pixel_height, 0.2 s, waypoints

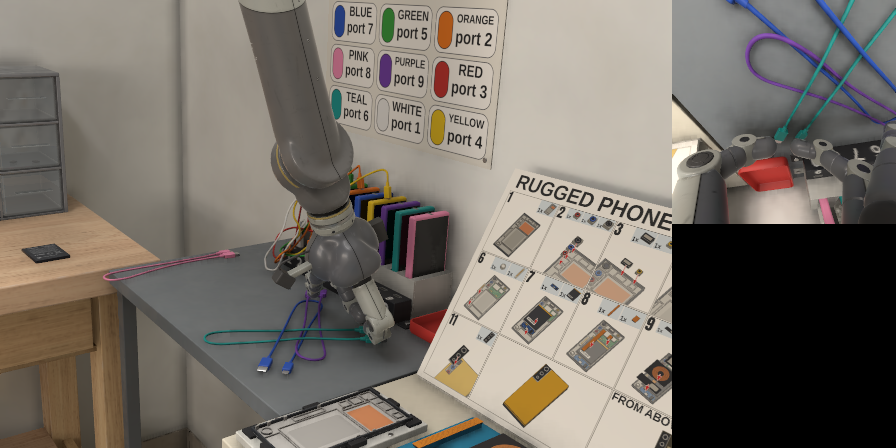R 63 447 994, 31 92 23, -41 -9 91, 16, tips 0 -21 158, 30 124 157, 0 18 160, -30 124 157. Base. Camera 473, 1 29 96, 100 -4 0

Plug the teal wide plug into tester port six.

R366335009499503502499t500500500i500500500m500500500r500500500 B500500499
